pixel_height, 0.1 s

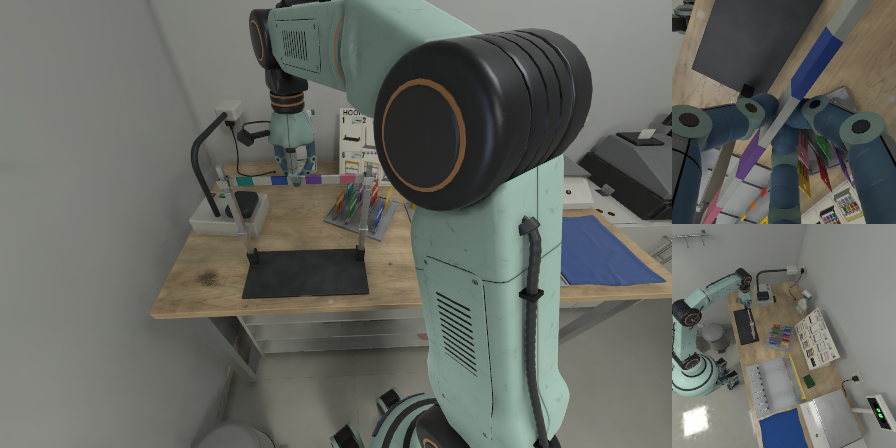R -87 319 465, 0 100 -2, -4 2 100, 0, tips 0 -12 146, 5 4 145, -5 4 145. Base. Camera 626, 0 71 71, 100 0 0

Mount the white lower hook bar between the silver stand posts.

R297186281500500500531t500526483i470481471m530483472 B500500500
